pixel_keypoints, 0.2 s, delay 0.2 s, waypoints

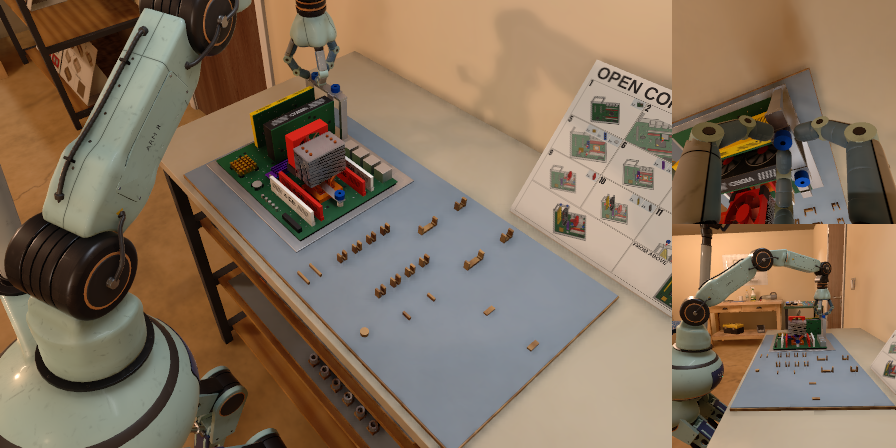R -43 -318 1156, 4 70 72, 98 13 -17, 26, tips 0 -21 133, 18 10 132, -18 10 133. Base. Camera 726, -4 -70 -71

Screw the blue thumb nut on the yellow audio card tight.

R476203501472280500488283501t500504500i496497500m504498500 B500500500
